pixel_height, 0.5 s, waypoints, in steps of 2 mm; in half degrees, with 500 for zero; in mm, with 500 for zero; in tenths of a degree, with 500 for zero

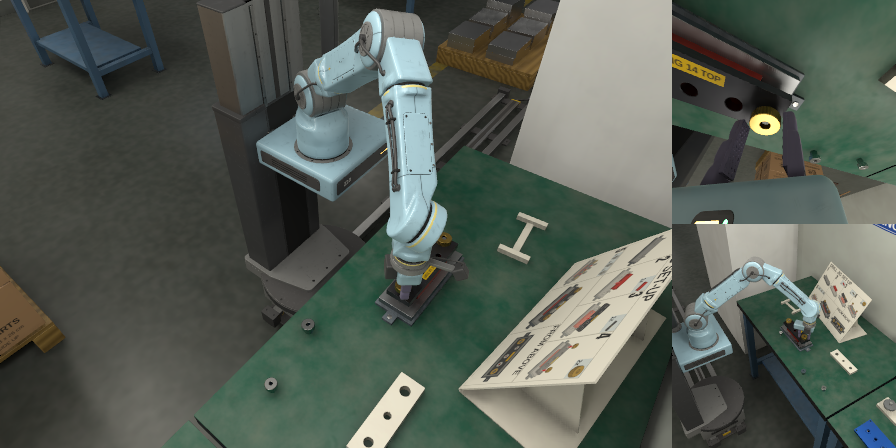R 115 733 528, -2 100 1, 2 1 -100, 41. Base. Camera 1630, -2 72 70, 100 2 0

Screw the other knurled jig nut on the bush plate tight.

R411286449501373500500 B500500500
